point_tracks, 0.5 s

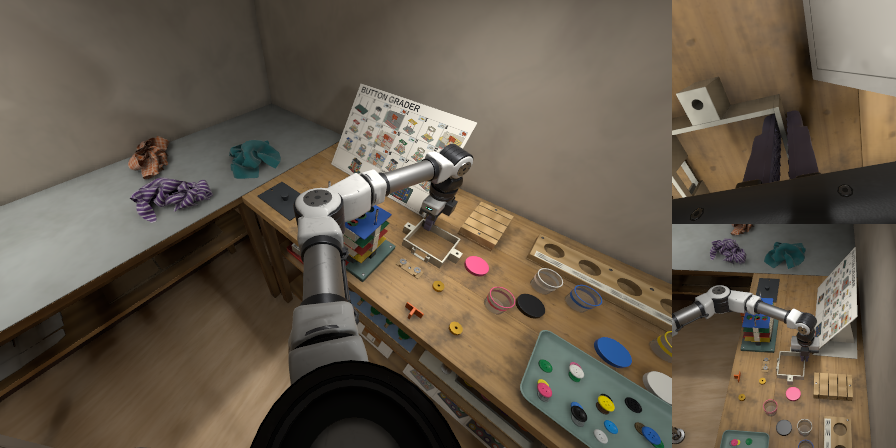R 282 2 781, 0 68 73, 68 -54 50, 8. Base. Head 10 47. Camera 593, 0 -68 -73
0: (440.0, 193.4, 0.693)
1: (425.9, 226.3, 0.774)
2: (430.6, 221.3, 0.788)
base: (0.000, 0.000, 0.000)
head: (0.169, 0.822)

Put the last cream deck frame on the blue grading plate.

0: (442.2, 187.9, 0.679)
1: (428.2, 221.2, 0.762)
2: (431.6, 217.7, 0.772)
head: (0.172, 0.821)
